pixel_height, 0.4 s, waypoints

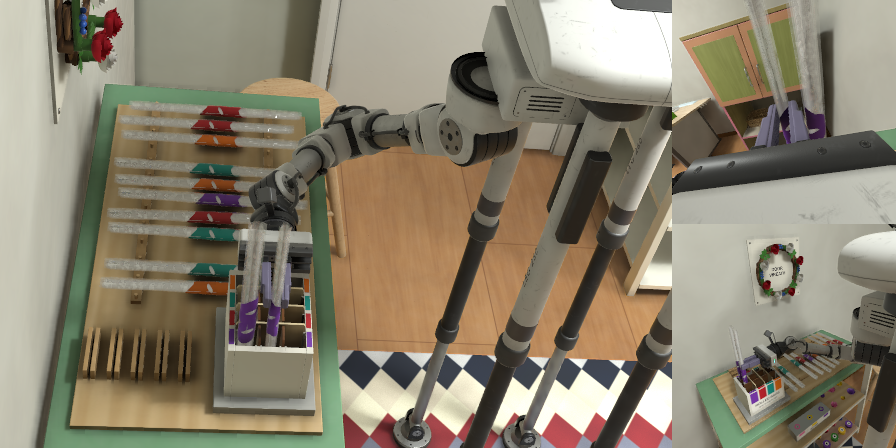R 59 1134 1021, 6 0 -100, -100 0 -6, 14. Base. Camera 1366, 9 69 72, 99 -13 0

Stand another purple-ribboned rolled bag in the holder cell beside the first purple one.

R275298229500500500496 B500500500
